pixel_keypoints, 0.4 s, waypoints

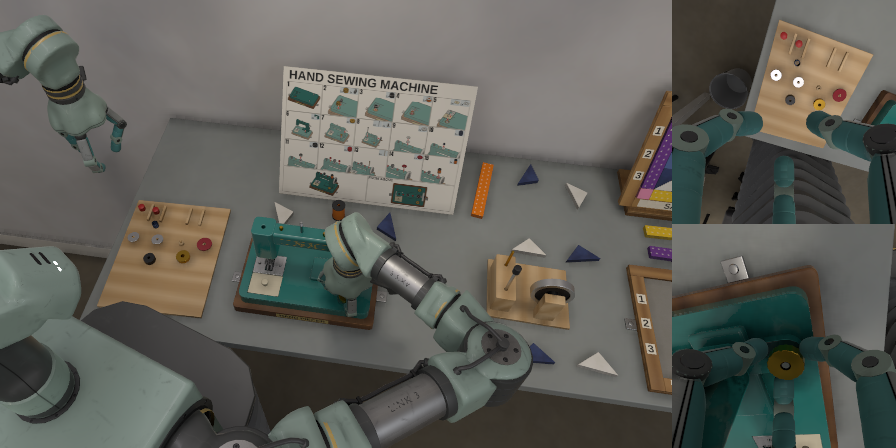R 20 140 1082, -3 47 88, -78 54 -31, 29, tips 0 -24 146, 21 11 147, -18 10 147. L -439 -131 1006, -1 56 83, 75 -55 37, 41, tips 0 29 147, 24 -14 146, -25 -14 146. Base. Camera 1047, 1 -56 -83

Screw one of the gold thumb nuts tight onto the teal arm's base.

R513567500514597497503608503t500530483i462479472m534480472 L240323500281381501249407499t500500500i500500500m500500500 B500500500
